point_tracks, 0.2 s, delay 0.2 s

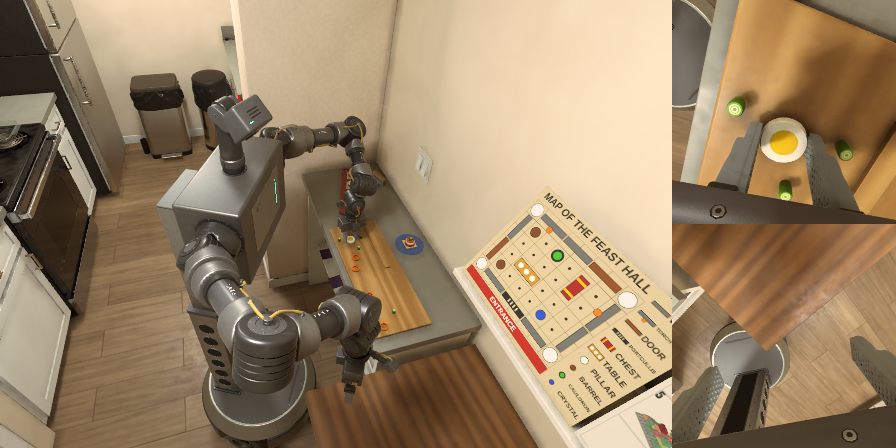R 42 385 986, -5 72 69, -19 67 -72, 110. L 61 60 1657, -4 72 69, 91 -25 32, 38. Base. Camera 1217, 4 -72 -69
0: (355.4, 351.6, 0.903)
1: (355.5, 351.8, 1.032)
2: (347.2, 400.8, 0.939)
10: (351.5, 216.3, 1.574)
11: (355.5, 235.2, 1.667)
12: (343.2, 238.8, 1.648)
base: (0.000, 0.000, 0.000)

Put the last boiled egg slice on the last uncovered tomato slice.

0: (355.3, 351.7, 0.903)
1: (355.5, 351.8, 1.032)
2: (347.2, 400.8, 0.939)
10: (352.2, 201.9, 1.603)
11: (356.1, 221.3, 1.696)
12: (344.2, 224.7, 1.677)
